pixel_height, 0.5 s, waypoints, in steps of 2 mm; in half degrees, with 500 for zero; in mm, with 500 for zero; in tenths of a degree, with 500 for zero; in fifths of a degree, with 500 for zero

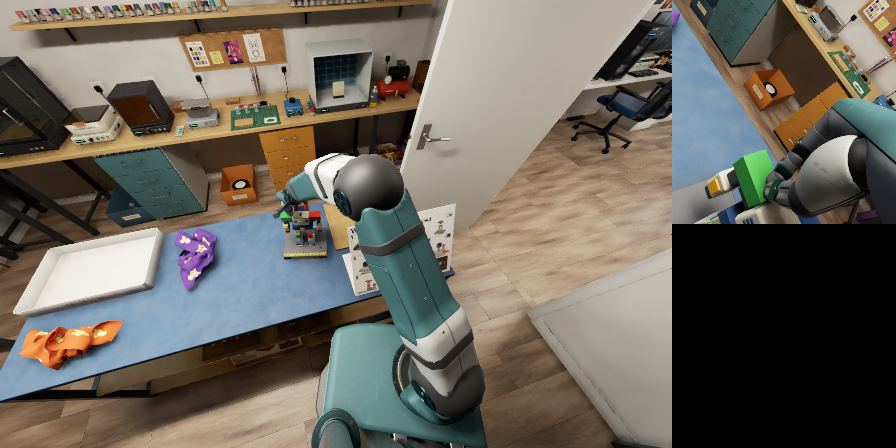R -182 663 549, 1 100 1, -57 0 82, 0, tips 14 40 124, 17 49 125, 6 44 66. Base. Head 7 53. Camera 1687, 0 80 60, 100 0 0

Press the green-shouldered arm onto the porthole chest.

R288212509499500499501t503516494i503485494m500501497 B500500500 E500500
